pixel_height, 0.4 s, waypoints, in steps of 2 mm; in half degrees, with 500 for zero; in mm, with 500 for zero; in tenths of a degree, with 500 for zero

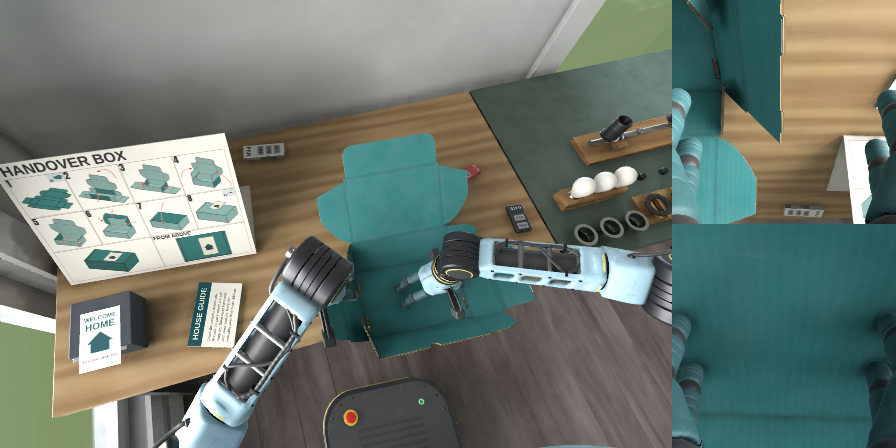R 228 813 219, 0 100 1, -97 0 -26, 112, tips 19 -66 131, 19 66 131, -19 66 131, -19 -66 131. L -21 646 163, -3 99 13, -98 0 -22, 112, tips 19 66 131, 19 -66 131, -19 -66 131, -19 66 131. Base. Camera 1607, 2 91 42, 100 -2 0

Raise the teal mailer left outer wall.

R422290392500500500488t500507502i500493503m500494503r500506501 L315294479494500498492t500493500i500507501m500507501r500493501 B500500500
